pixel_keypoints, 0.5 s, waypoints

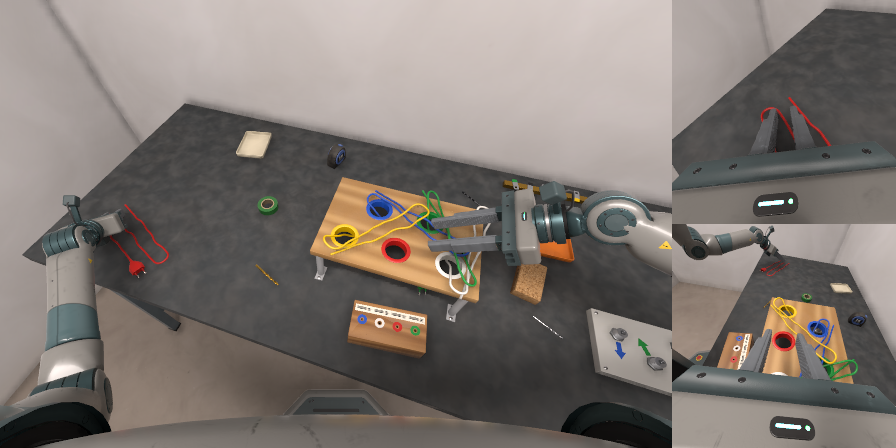R 201 21 596, -79 12 60, 30 -78 55, 45. L -657 -26 889, -30 -27 91, 93 -31 22, 24. Base. Head 0 54. Camera 744, 0 -58 -82

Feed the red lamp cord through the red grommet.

R667504499 L266507518290487516274494516 B500500500 E500499
